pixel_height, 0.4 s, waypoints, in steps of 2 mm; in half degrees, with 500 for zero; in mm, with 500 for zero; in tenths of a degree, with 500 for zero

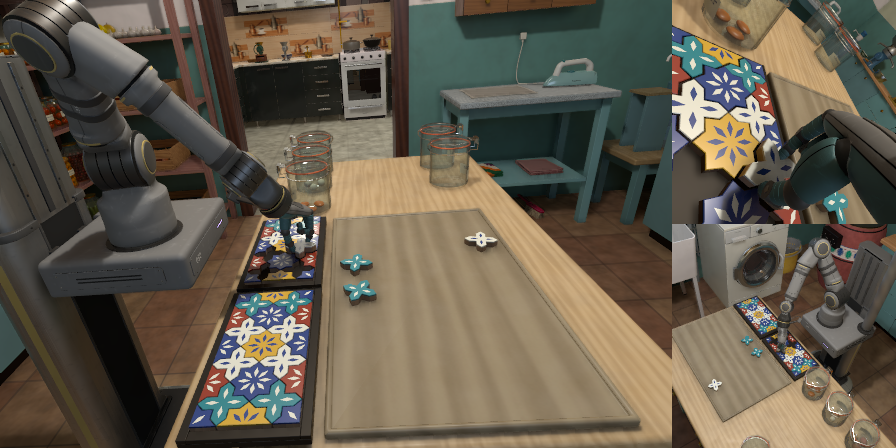R -106 400 729, 0 100 1, 73 -1 68, 17, tips 12 18 104, 13 57 105, 6 38 53. Base. Camera 1223, -4 44 90, 100 8 0

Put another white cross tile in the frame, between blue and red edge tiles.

R300244409500500499485t501511498i501490497m500500501 B500501500
